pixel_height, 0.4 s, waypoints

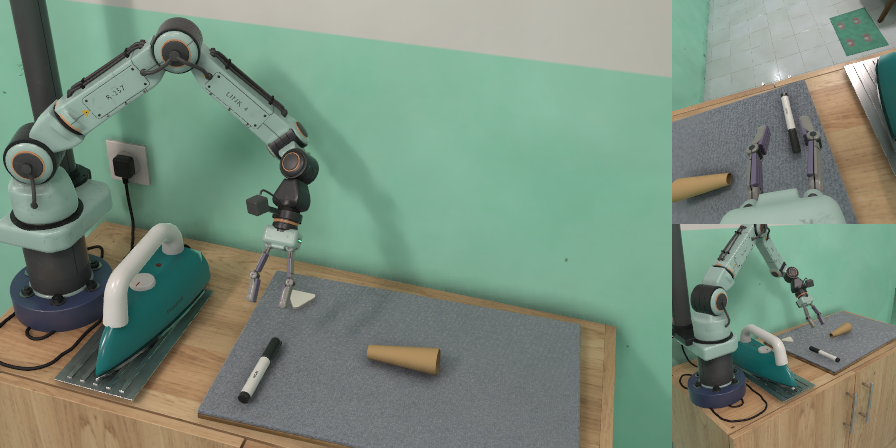R -86 725 927, -21 73 -65, -95 1 31, 38. Camera 864, 1 54 84, 100 -2 0

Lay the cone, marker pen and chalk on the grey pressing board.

R268290145500500500500
